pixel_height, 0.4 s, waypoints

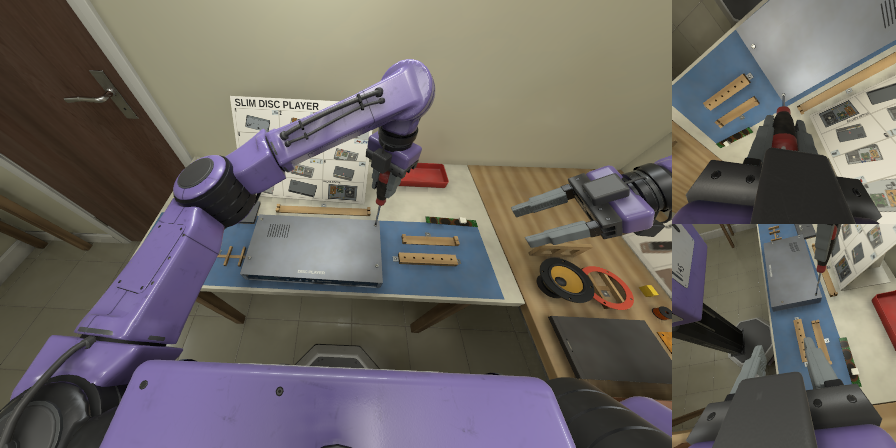R 344 330 227, -70 71 5, 7 0 100, 55. L 112 382 369, 1 100 0, -70 0 71, 30. Base. Head 2 55. Camera 589, 0 82 57, 100 0 0

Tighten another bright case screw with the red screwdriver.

R527224258500499500500 L385185213499411500491 B500500500
